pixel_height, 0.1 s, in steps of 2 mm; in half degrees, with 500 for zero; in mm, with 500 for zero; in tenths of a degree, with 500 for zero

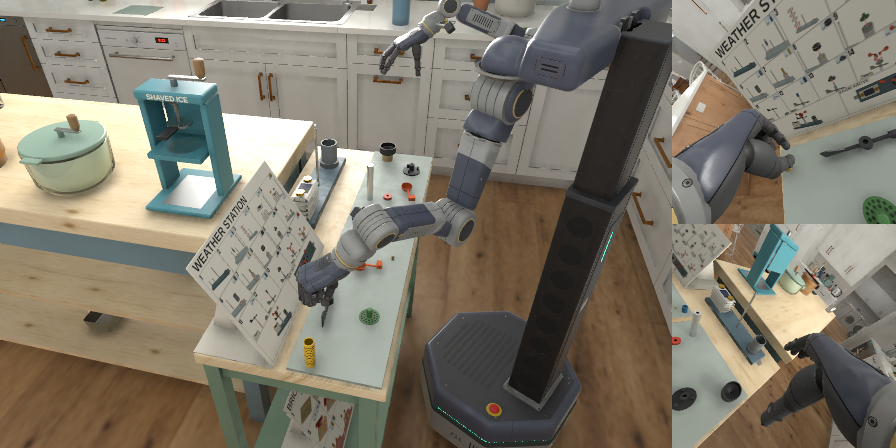R 197 587 1578, -17 99 -3, -97 -17 -20, 96, tips 15 -12 123, 21 106 124, 4 106 125, -13 107 122, -28 104 102. L -56 776 748, -1 100 -2, 100 1 1, 1, tips 15 -35 124, 16 -58 126, 6 -44 75, -10 -40 66, -22 -39 60. Base. Camera 1705, -1 61 80, 100 2 0

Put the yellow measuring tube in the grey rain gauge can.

L312318463502494499501t500500500i500500500m500500500r499500500l500500500 B500500500
